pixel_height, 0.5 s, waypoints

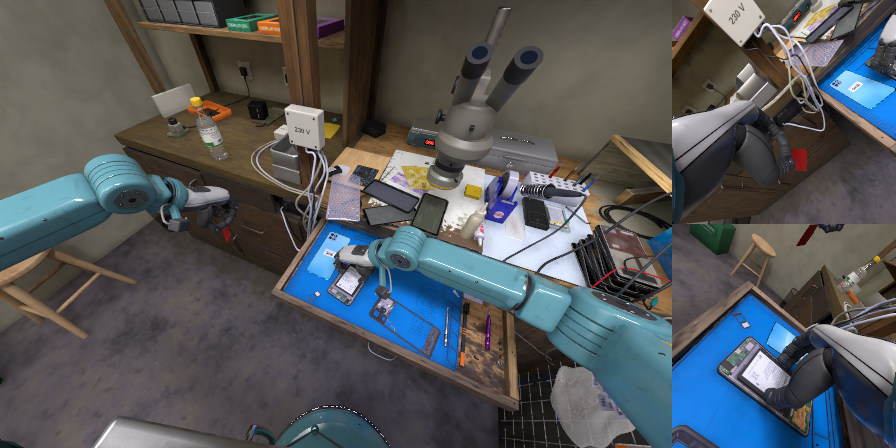R 42 556 304, -1 100 1, -82 -1 57, 45, tips 15 16 124, 21 77 125, 5 76 125. L -264 409 355, -1 100 0, -42 0 -91, 0, tips 17 -40 106, 19 -51 109, 7 -45 63. Base. Camera 584, 0 75 66, 100 0 0

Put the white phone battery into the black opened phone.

R351274028500500500483t500508500i500492500m500492500 L226224175t503485494i506520476m500500500 B500500500
